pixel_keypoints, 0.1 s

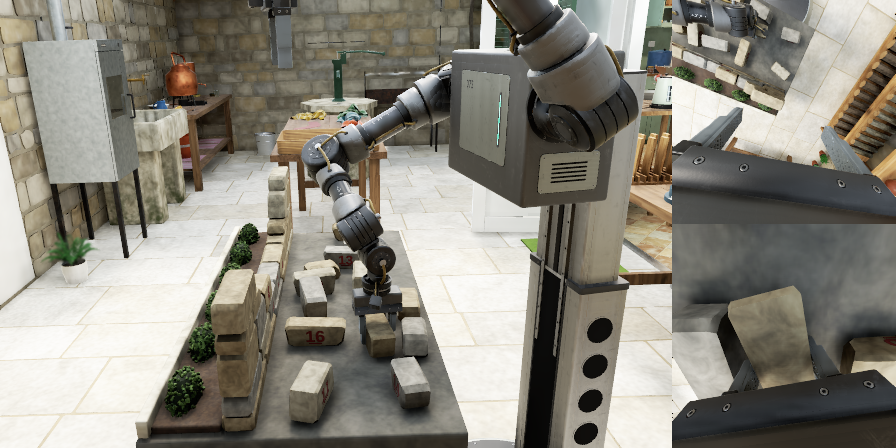R 98 268 1323, 3 95 32, -99 7 -11, 56. L -87 -261 881, 3 95 32, 19 31 -93, 110. Base. Camera 702, -3 -95 -32

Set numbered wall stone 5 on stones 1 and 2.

R539595499552662498526666499 L440136500 B500500500
